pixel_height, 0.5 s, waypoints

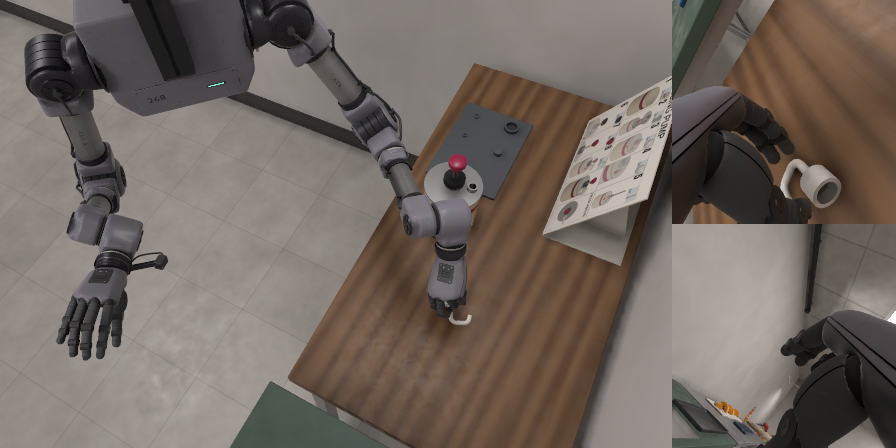R -463 905 325, -7 46 -88, 13 -87 -47, 96, tips 15 -12 123, 26 105 124, 5 106 125, -16 106 122, -40 102 103. L 181 1179 522, 35 94 1, 43 -17 89, 43, tips 15 -18 124, 23 -75 125, 5 -76 125, -11 -40 66, -27 -38 59. Base. Camera 1240, -6 85 52, 100 7 0

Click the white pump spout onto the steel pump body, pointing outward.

R105345336500500500500 L449299065494430497501t500500500i500500500r500500500l500500499 B500500500
